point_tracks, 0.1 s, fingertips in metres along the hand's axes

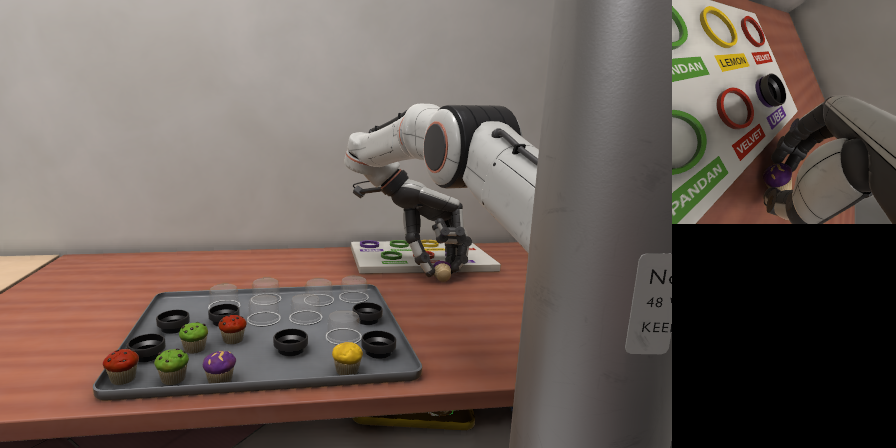R 227 90 999, 17 97 -17, 94 -10 33, 33, tips 21 40 176, 33 94 178, 9 94 178, -14 57 91, -30 56 82. Base. Camera 1143, 0 -97 -22
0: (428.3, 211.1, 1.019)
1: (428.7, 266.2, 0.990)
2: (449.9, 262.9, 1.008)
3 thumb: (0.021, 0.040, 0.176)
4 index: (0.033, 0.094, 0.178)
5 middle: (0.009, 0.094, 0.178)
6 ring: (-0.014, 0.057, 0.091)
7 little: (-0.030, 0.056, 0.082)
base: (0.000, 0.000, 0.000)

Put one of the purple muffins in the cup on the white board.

0: (428.7, 205.5, 1.014)
1: (432.2, 260.2, 0.988)
2: (447.4, 257.9, 1.000)
3 thumb: (0.021, 0.044, 0.176)
4 index: (0.033, 0.093, 0.178)
5 middle: (0.009, 0.092, 0.177)
6 ring: (-0.014, 0.058, 0.087)
7 little: (-0.029, 0.056, 0.079)
